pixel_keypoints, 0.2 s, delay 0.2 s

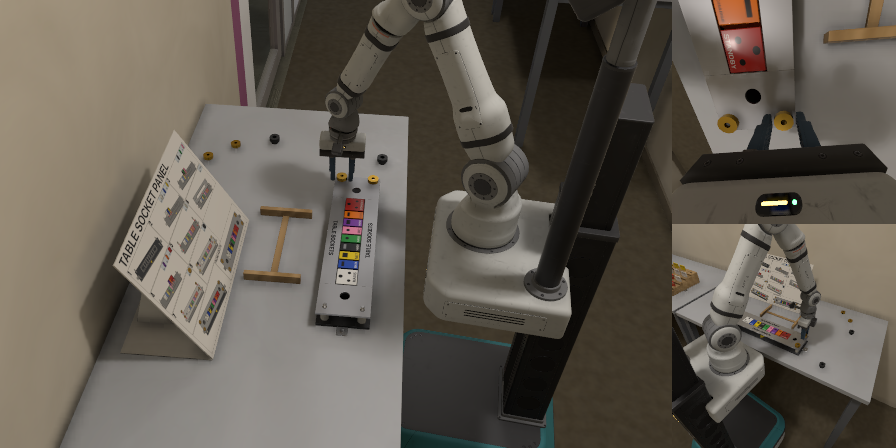R 15 -124 1730, -2 74 68, -100 -6 4, 34. Base. Camera 1145, 1 -73 -68

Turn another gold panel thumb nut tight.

R506368500515424504494428496 B500500500
